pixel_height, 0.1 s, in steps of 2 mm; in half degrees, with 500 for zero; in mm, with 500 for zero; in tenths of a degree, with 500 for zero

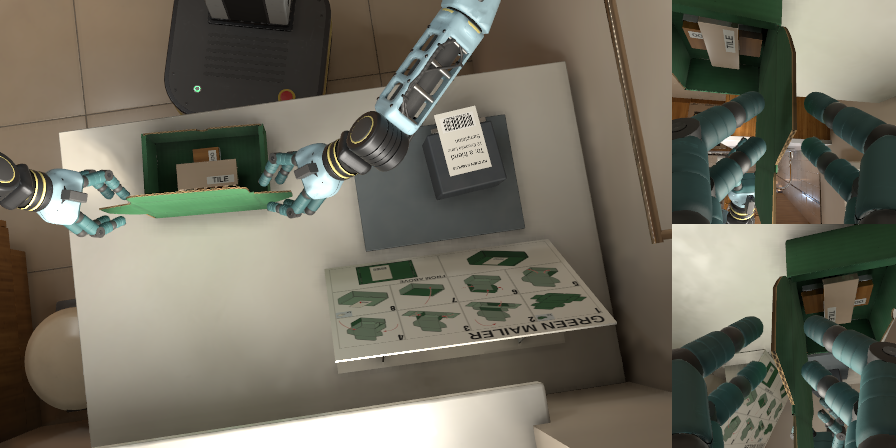R -362 1157 162, 53 85 -4, 11 -2 99, 26, tips 18 -21 131, 19 21 131, -19 21 131, -19 -21 131. L -91 1154 187, -70 68 -22, 31 2 -95, 26, tips 19 21 131, 19 -21 131, -19 -21 131, -19 21 131. Base. Camera 2134, 0 99 12, 100 0 0

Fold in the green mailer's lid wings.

R115207480500500500501t500500500i500500500m500500500r500500500 L278193475500500500501t500500500i500500500m500500500r500500500 B500500500
